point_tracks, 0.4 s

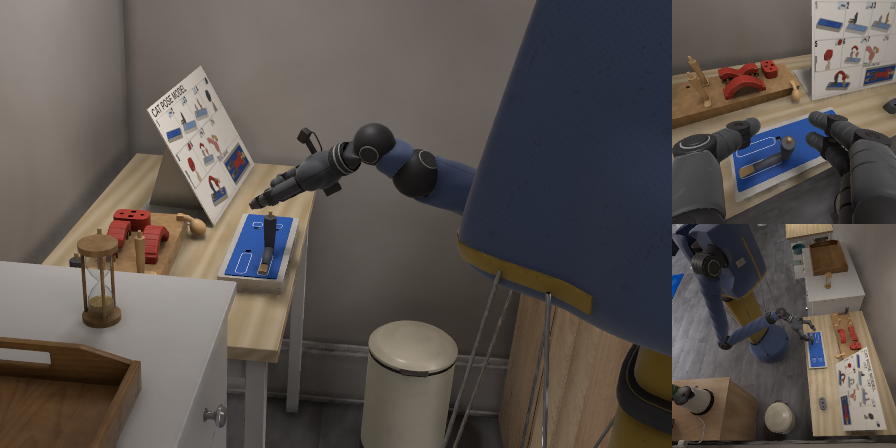R -129 -58 1638, -75 33 57, 47 -34 81, 62, tips 0 -43 177, 15 41 178, -15 41 178. Base. Camera 801, 6 -91 -41
0: (314.7, 172.2, 1.570)
1: (259.2, 200.7, 1.605)
2: (281.0, 187.7, 1.672)
3: (0.000, -0.043, 0.177)
4: (0.015, 0.041, 0.178)
5: (-0.015, 0.041, 0.178)
base: (0.000, 0.000, 0.000)

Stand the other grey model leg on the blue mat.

0: (303.7, 171.0, 1.565)
1: (247.2, 203.5, 1.582)
2: (262.8, 188.9, 1.653)
